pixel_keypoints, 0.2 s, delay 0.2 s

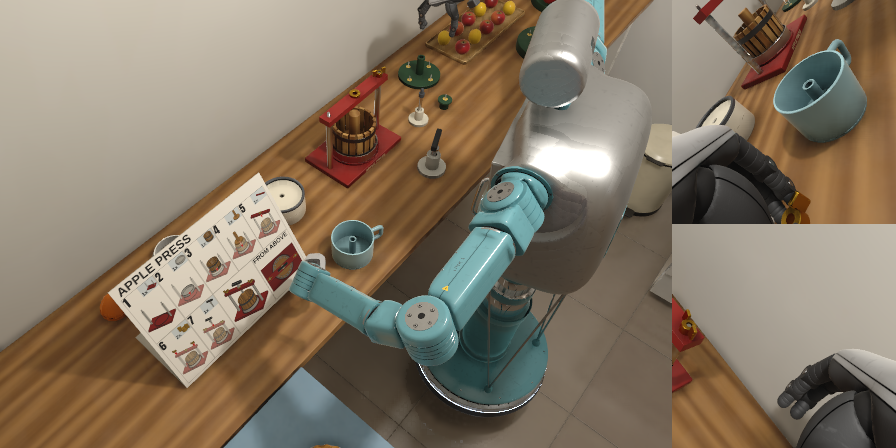R 282 -545 1534, 1 60 80, -87 -39 31, 70, tips 15 4 124, 21 89 125, 4 89 125. L -43 149 1335, 1 60 80, 8 80 -60, 11, tips 15 -31 124, 22 -57 126, 4 -57 126. Base. Camera 1221, -2 -60 -80

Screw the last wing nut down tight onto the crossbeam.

R606149500616215499584199501t500499500i500500500m500500500 L471521481475570485472561480t502482494i499512496m500507497
